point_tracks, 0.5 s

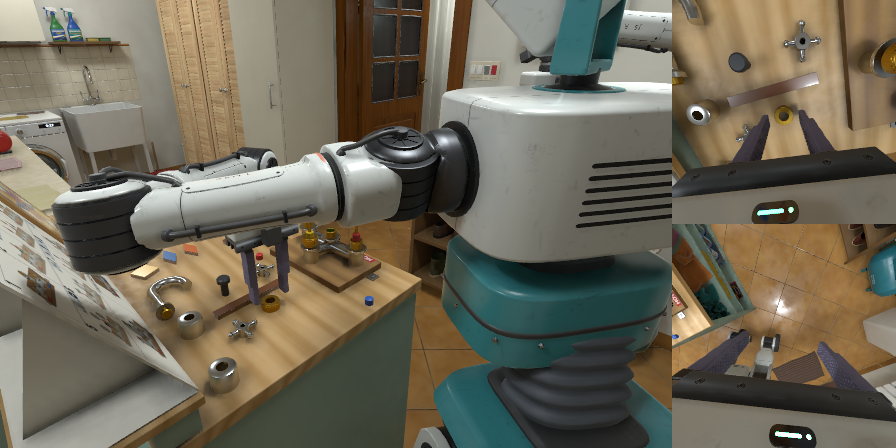R 460 -167 862, 2 91 42, 98 -10 16, 128. L -133 135 762, 2 91 42, 78 -28 56, 54. Base. Camera 481, -2 -91 -42
0: (549.6, 93.6, 0.811)
1: (508.3, 151.3, 0.850)
2: (566.9, 147.1, 0.873)
10: (262.5, 236.7, 0.711)
11: (284.4, 283.4, 0.782)
12: (251.7, 297.3, 0.741)
base: (0.000, 0.000, 0.000)

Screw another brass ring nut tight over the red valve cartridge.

0: (549.6, 93.4, 0.811)
1: (508.2, 151.1, 0.850)
2: (566.8, 146.9, 0.873)
10: (263.5, 248.3, 0.721)
11: (279.0, 296.0, 0.784)
12: (259.4, 304.7, 0.759)
